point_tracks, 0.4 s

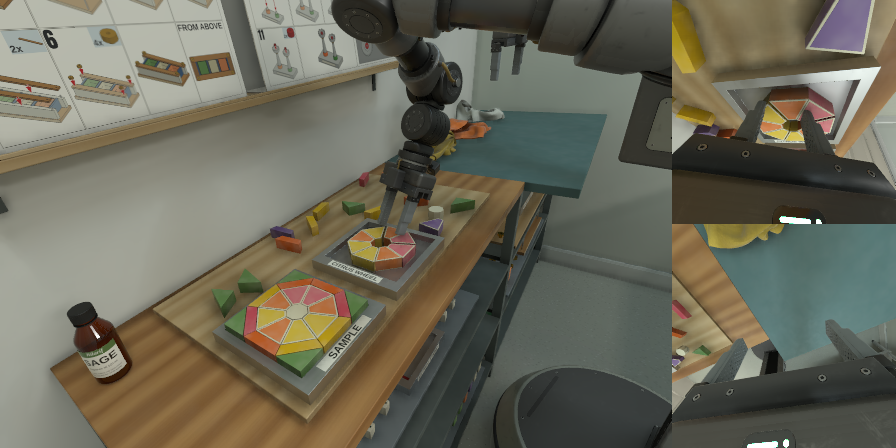R 497 -442 1026, 10 88 47, 77 -37 52, 110. L 119 -1 741, -28 93 26, 50 36 -79, 50. Base. Camera 420, -10 -88 -47
0: (510.3, 25.4, 0.970)
1: (492.6, 75.4, 0.992)
2: (515.7, 69.1, 1.060)
10: (409.8, 167.9, 0.710)
11: (401.8, 229.0, 0.713)
12: (381.1, 216.9, 0.768)
base: (0.000, 0.000, 0.000)

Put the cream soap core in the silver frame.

10: (410.1, 165.0, 0.708)
11: (402.1, 226.4, 0.711)
12: (381.3, 214.4, 0.766)
